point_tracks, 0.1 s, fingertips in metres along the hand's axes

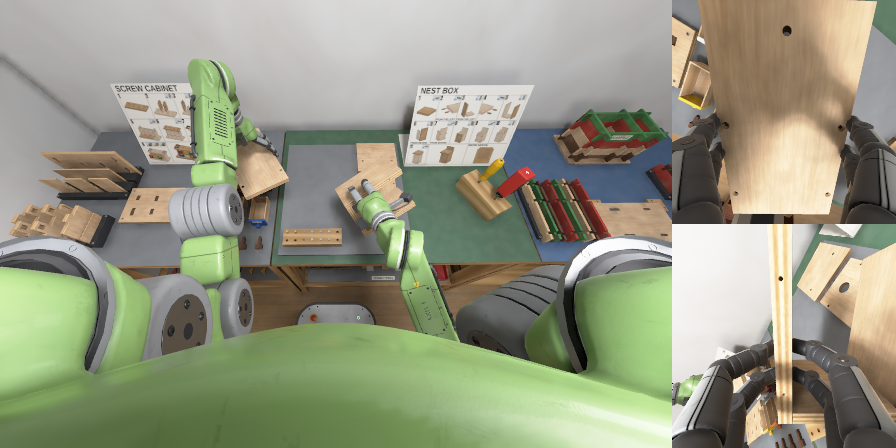R 70 -91 633, -24 -56 79, 49 64 60, 8, tips 18 -11 145, 18 12 145, -18 12 145, -18 -11 146. L -269 -207 720, 1 41 91, 86 -46 20, 126, tips 19 74 146, 18 -75 145, -18 -75 145, -18 74 146. Base. Head 0 65. Camera 787, 0 -42 -91
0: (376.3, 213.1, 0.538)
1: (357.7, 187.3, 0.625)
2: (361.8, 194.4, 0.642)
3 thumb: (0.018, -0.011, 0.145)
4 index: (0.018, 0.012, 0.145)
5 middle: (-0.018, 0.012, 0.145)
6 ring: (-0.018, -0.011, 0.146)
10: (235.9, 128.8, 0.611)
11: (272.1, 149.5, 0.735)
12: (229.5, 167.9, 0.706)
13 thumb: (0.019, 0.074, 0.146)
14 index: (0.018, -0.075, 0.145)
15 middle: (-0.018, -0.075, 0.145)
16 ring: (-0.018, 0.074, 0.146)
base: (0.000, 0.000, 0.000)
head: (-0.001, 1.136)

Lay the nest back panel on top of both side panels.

0: (367.7, 201.0, 0.536)
1: (349.5, 184.3, 0.635)
2: (353.6, 189.1, 0.645)
3 thumb: (0.018, 0.022, 0.124)
4 index: (0.019, -0.037, 0.102)
5 middle: (-0.017, -0.036, 0.104)
6 ring: (-0.017, 0.036, 0.106)
10: (226.8, 130.1, 0.605)
11: (264.7, 153.9, 0.725)
12: (221.5, 166.2, 0.704)
13 thumb: (0.019, 0.028, 0.149)
14 index: (0.018, 0.000, 0.143)
15 middle: (-0.018, 0.000, 0.143)
16 ring: (-0.018, 0.000, 0.143)
